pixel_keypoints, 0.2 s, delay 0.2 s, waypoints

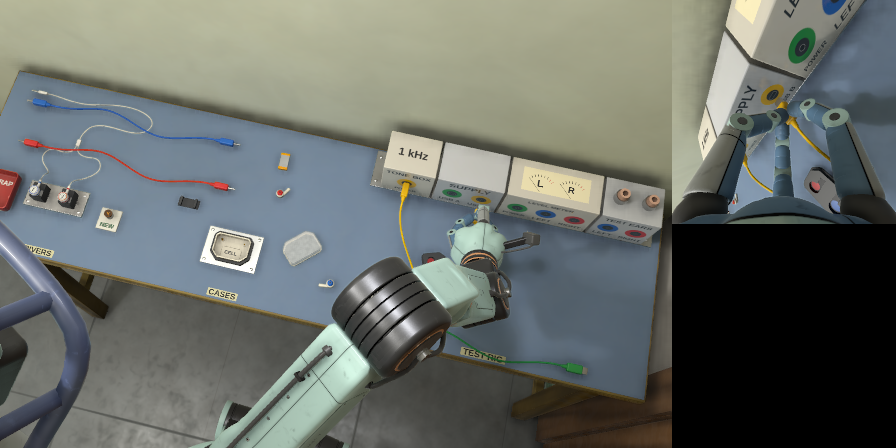R 255 -10 1345, 15 -50 85, -12 85 52, 4, tips 0 -2 144, 14 5 145, -13 5 145. Base. Camera 1323, 1 -33 -94

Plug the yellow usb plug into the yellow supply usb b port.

R641542502641483503638496501t500504497i480496489m519495489 B500500500
